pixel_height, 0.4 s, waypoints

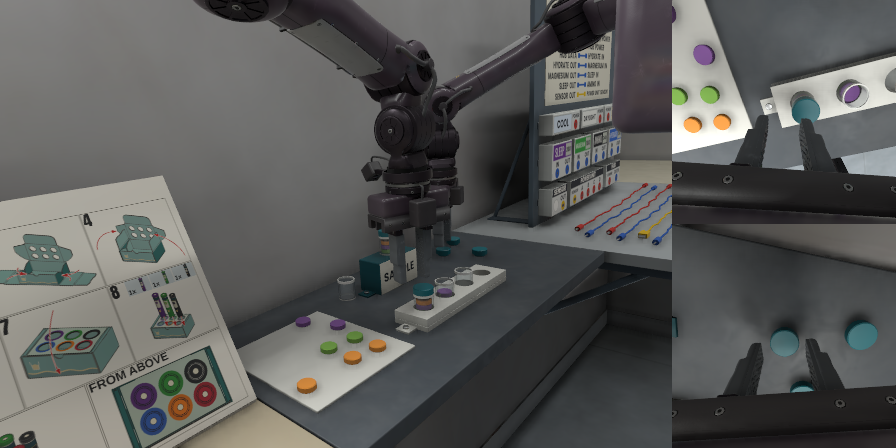R 208 286 981, 0 100 0, 49 0 87, 42. L 92 238 656, 0 100 0, 90 0 43, 31. Base. Camera 324, -2 23 97, 100 9 0

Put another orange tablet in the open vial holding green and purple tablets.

R442237039 L358323050499500500500 B500500500
